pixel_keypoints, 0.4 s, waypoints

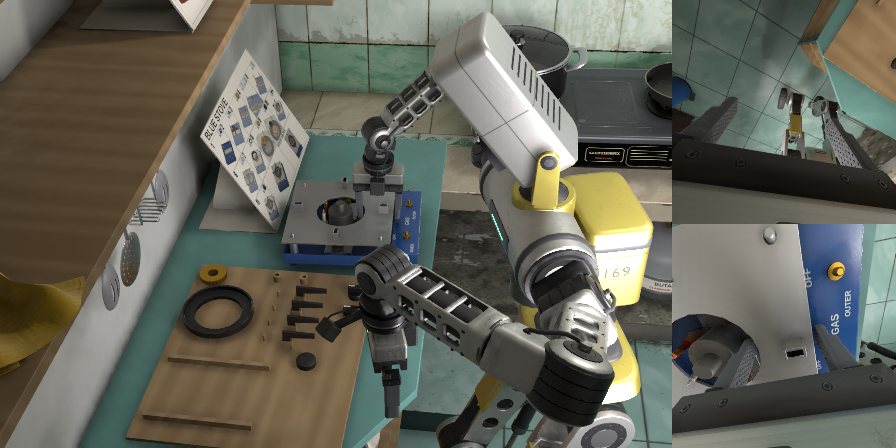R 98 -27 2110, 3 79 61, 99 3 -10, 74. L 74 230 1369, 5 79 61, -11 -60 79, 110. Base. Camera 1338, -5 -79 -61

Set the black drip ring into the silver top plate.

R540392486520458487561460487 L547641500 B500500500
